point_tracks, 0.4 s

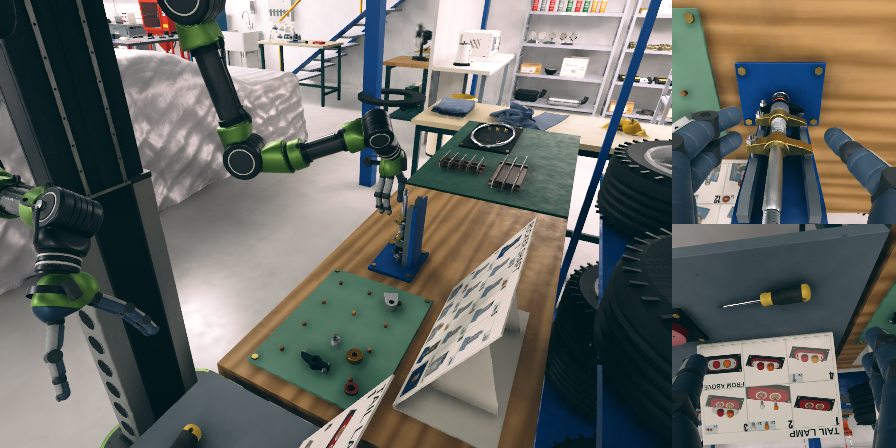R -357 207 649, 49 86 16, 50 -43 75, 126, tips 0 -75 146, 12 74 147, -12 74 147. L 159 -59 1156, 8 90 44, 57 -40 72, 68, tips 0 43 145, 12 -42 147, -12 -42 147. Base. Camera 1581, 1 -87 -49
0: (62.2, 291.1, 0.631)
1: (61.0, 388.4, 0.594)
2: (146.9, 326.1, 0.704)
3: (0.000, -0.075, 0.146)
4: (0.012, 0.074, 0.147)
5: (-0.012, 0.074, 0.147)
10: (391.1, 160.8, 1.103)
11: (399.1, 196.5, 1.187)
12: (384.1, 207.9, 1.124)
13: (0.000, 0.043, 0.145)
14: (0.012, -0.042, 0.147)
15: (-0.012, -0.042, 0.147)
base: (0.000, 0.000, 0.000)

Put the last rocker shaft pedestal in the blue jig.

0: (61.5, 290.5, 0.631)
1: (60.3, 387.8, 0.595)
2: (146.3, 325.6, 0.705)
10: (377.7, 179.3, 1.065)
11: (382.3, 214.5, 1.152)
12: (373.0, 227.3, 1.088)
13: (0.000, 0.039, 0.145)
14: (0.012, -0.038, 0.147)
15: (-0.012, -0.037, 0.147)
